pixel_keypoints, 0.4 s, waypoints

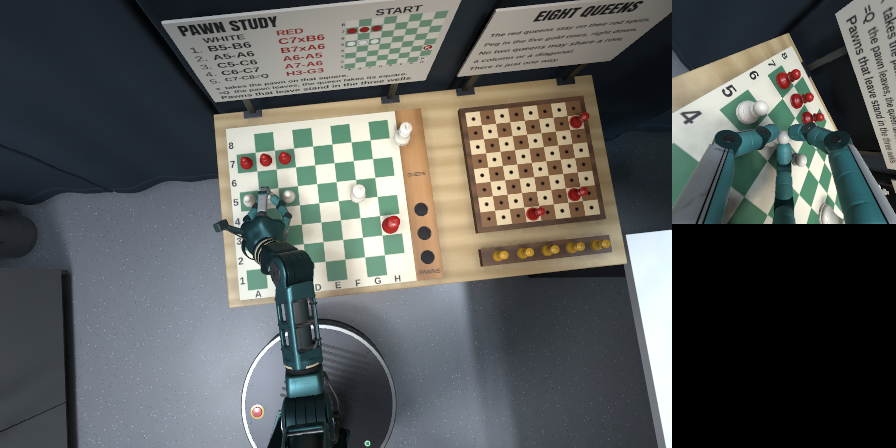R -152 -57 993, -5 -73 68, 85 -39 -35, 13, tips 0 -15 152, 12 7 152, -13 7 152. Base. Camera 1015, 0 -12 -99

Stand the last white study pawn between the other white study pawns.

R428521502424466503438455500t500498500i503501500m498501500
